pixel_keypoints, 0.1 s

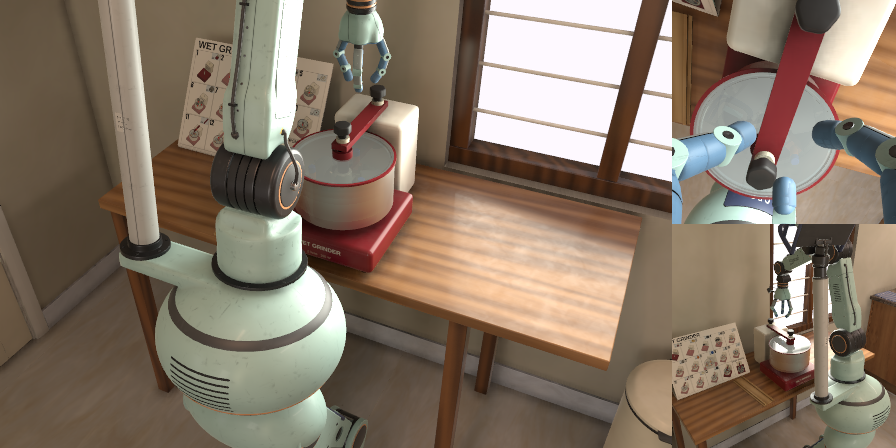R 52 -307 1431, 1 79 61, 78 38 -50, 45, tips 0 -31 146, 27 15 146, -26 15 146. Base. Camera 979, -2 -79 -61

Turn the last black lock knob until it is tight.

done
